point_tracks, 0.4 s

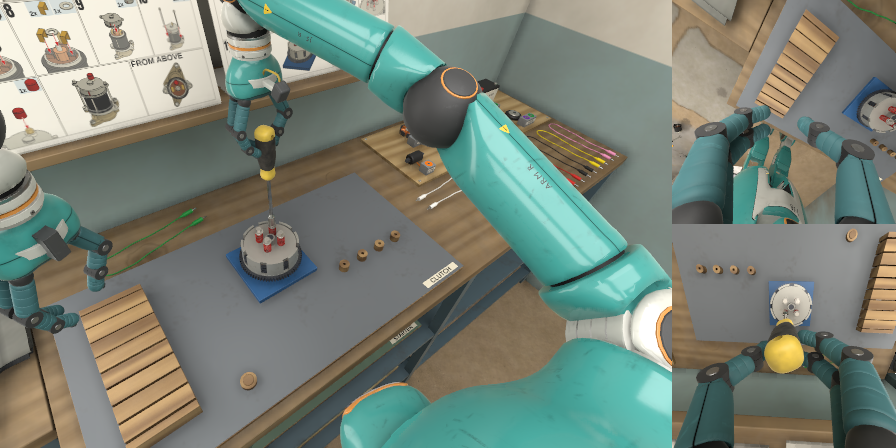R -125 -140 621, -2 71 71, -73 47 -49, 21, tips 0 -20 145, 12 22 146, -12 14 145. L -307 87 430, -9 68 73, 39 -65 66, 30, tips 0 24 145, 12 -23 147, -12 -23 147. Base. Camera 692, 9 -68 -73
0: (252.9, 71.2, 0.537)
1: (272.4, 137.1, 0.632)
2: (252.3, 145.7, 0.611)
3: (0.000, -0.020, 0.145)
4: (0.012, 0.022, 0.146)
5: (-0.012, 0.014, 0.145)
10: (22.4, 227.9, 0.343)
11: (93.8, 280.1, 0.446)
12: (58.1, 312.7, 0.414)
13: (0.000, 0.024, 0.145)
14: (0.012, -0.023, 0.147)
15: (-0.012, -0.023, 0.147)
base: (0.000, 0.000, 0.000)

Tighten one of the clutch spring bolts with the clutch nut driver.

0: (257.3, 72.0, 0.543)
1: (272.1, 141.5, 0.628)
2: (256.6, 143.1, 0.622)
3: (0.000, -0.013, 0.143)
4: (0.012, 0.011, 0.143)
10: (22.3, 228.0, 0.343)
11: (93.7, 280.2, 0.447)
12: (58.0, 312.7, 0.414)
14: (0.012, -0.022, 0.147)
